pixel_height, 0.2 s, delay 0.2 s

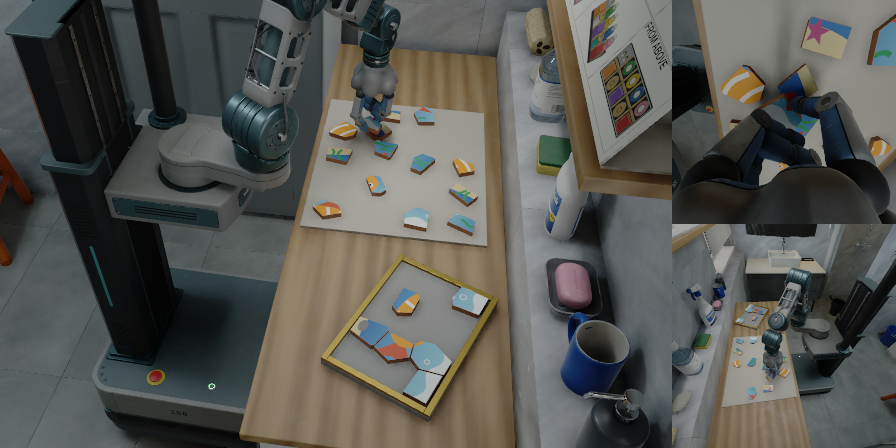R 100 977 1331, -1 100 -1, 72 0 -69, 0, tips 0 22 127, 25 0 159, 0 -18 94, -25 0 159. Base. Camera 1047, 1 71 71, 100 -2 0

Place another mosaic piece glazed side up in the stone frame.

R384152071498461501500t500506494i487500495m500495499r513500495 B500500500
